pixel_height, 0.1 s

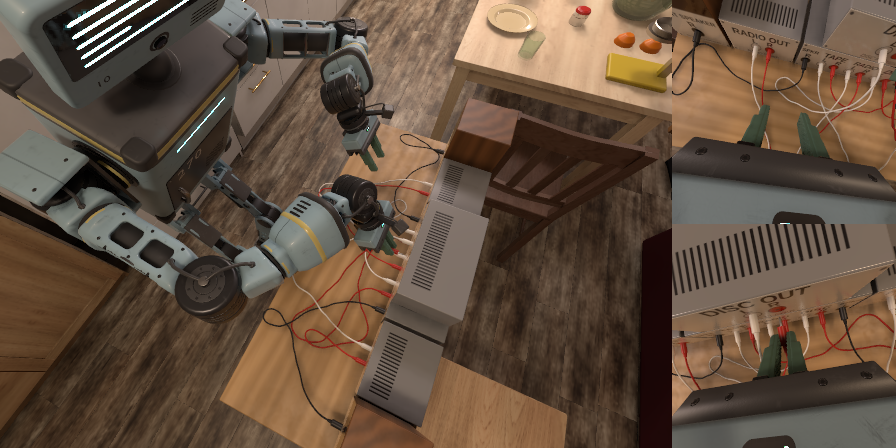R 117 696 274, 45 87 -21, -41 -1 -91, 10. L 94 659 514, 46 87 -21, -41 0 -91, 40. Base. Camera 844, -2 90 44, 100 2 0

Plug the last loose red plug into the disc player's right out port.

R390247147500500500490 L375159185 B500500500
